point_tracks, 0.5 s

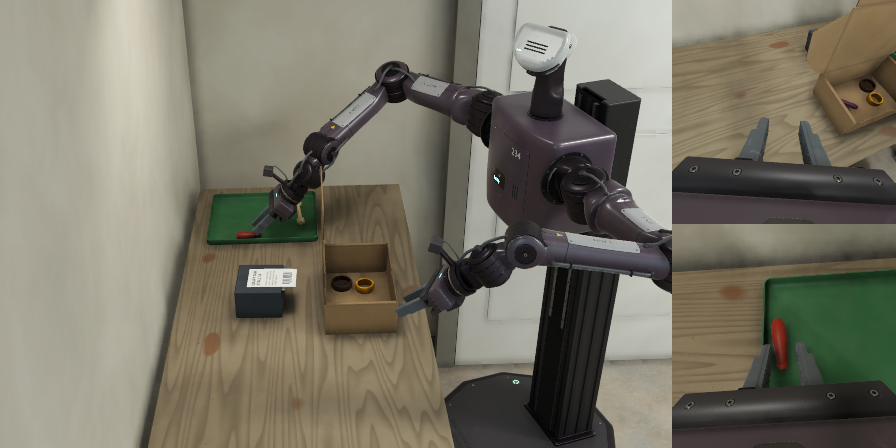R -212 7 2357, -68 66 32, -8 -51 86, 28. L 141 161 1744, -70 40 59, 39 -47 79, 36. Base. Camera 1241, -1 -86 -51
0: (285.8, 196.0, 2.318)
1: (256.3, 230.2, 2.336)
2: (256.2, 221.1, 2.378)
10: (452.5, 281.6, 1.673)
11: (410.3, 295.9, 1.766)
12: (401.0, 311.2, 1.722)
base: (0.000, 0.000, 0.000)

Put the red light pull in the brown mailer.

0: (282.6, 201.4, 2.325)
1: (253.1, 232.7, 2.355)
2: (253.1, 228.9, 2.373)
10: (453.1, 281.3, 1.673)
11: (410.9, 295.5, 1.766)
12: (401.6, 310.8, 1.722)
